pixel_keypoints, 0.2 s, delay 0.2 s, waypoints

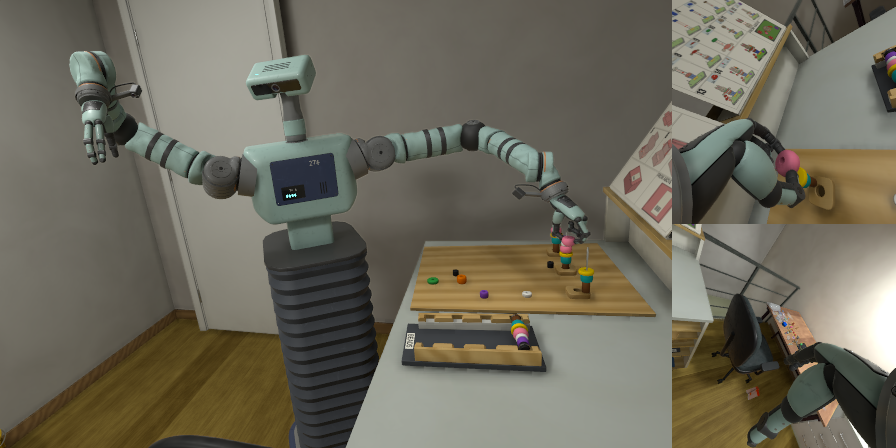R -472 -142 860, 13 95 28, 19 26 -95, 81, tips 13 -10 103, 18 89 104, 3 90 105. L 569 45 1014, 12 95 28, -48 -19 86, 15, tips 14 -19 91, 14 -56 92, 5 -37 53. Base. Camera 565, -13 -95 -29

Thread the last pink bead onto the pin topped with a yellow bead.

R255307499280393500264400500 L753444489746515484755518496t500495498i501508496m500500500 B500500500
